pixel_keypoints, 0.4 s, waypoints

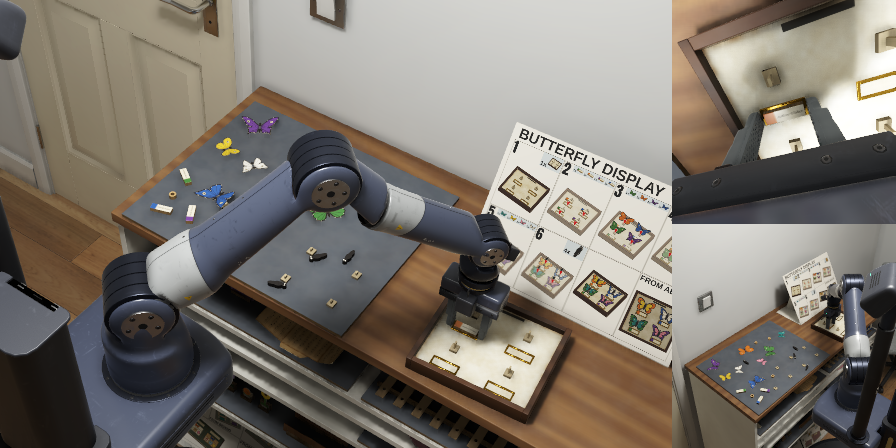R 236 181 1789, -4 69 72, 86 39 -33, 52. Base. Camera 1443, 3 -69 -72

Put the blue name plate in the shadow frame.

R639580497613633497646656498 B500500500
